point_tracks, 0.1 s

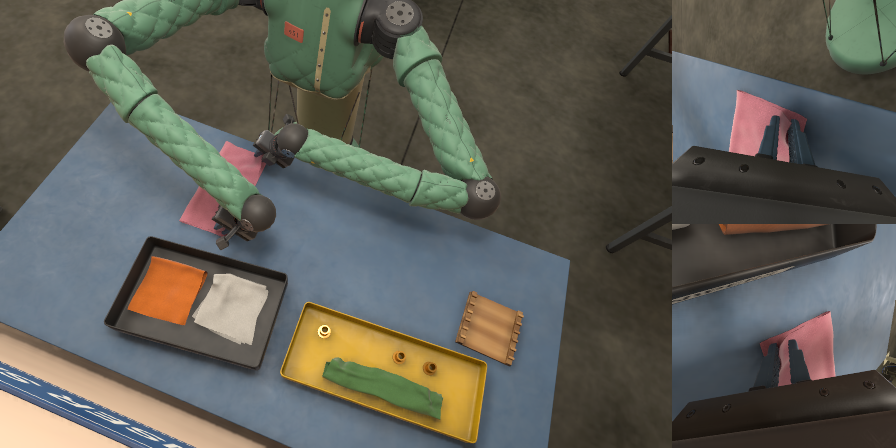R -313 11 1154, -61 17 77, -72 -52 -45, 16. L -227 -206 1272, -56 6 82, 72 53 46, 16. Base. Camera 1089, 9 -44 -89
0: (240.2, 219.2, 1.062)
1: (226.4, 230.5, 1.162)
2: (215.4, 223.7, 1.146)
10: (277.7, 146.8, 1.173)
11: (264.5, 158.5, 1.280)
12: (255.0, 151.4, 1.263)
base: (0.000, 0.000, 0.000)

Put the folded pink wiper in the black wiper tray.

0: (241.0, 219.1, 1.060)
1: (227.1, 230.4, 1.161)
2: (216.1, 223.6, 1.144)
10: (278.6, 146.7, 1.171)
11: (265.3, 158.4, 1.278)
12: (255.8, 151.3, 1.262)
